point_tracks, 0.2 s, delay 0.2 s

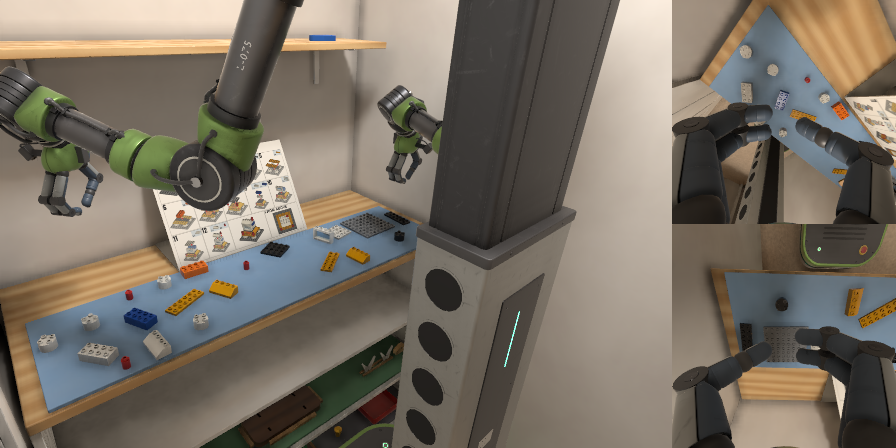R 197 -125 1232, -3 90 44, -69 30 -66, 23, tips 0 -21 129, 12 19 131, -12 19 131. L -500 -26 833, -3 90 44, 17 -43 89, 23, tips 0 20 130, 12 -20 131, -12 -20 131. Base. Camera 626, 3 -90 -44
0: (407.2, 139.0, 1.179)
1: (407.1, 178.1, 1.246)
2: (398.5, 181.5, 1.218)
3: (0.000, -0.021, 0.129)
4: (0.012, 0.019, 0.131)
5: (-0.012, 0.019, 0.131)
10: (64.0, 149.9, 0.780)
11: (86.9, 205.3, 0.852)
12: (71.5, 214.0, 0.814)
13: (0.000, 0.020, 0.130)
14: (0.012, -0.020, 0.131)
15: (-0.012, -0.020, 0.131)
base: (0.000, 0.000, 0.000)

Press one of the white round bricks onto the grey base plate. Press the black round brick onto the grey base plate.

0: (405.6, 155.5, 1.199)
1: (405.6, 193.1, 1.266)
2: (397.2, 196.8, 1.238)
3: (0.000, -0.020, 0.130)
4: (0.012, 0.019, 0.130)
5: (-0.012, 0.019, 0.130)
10: (70.0, 174.1, 0.800)
11: (91.8, 226.3, 0.871)
12: (77.1, 235.7, 0.834)
14: (0.012, -0.019, 0.130)
15: (-0.012, -0.019, 0.130)
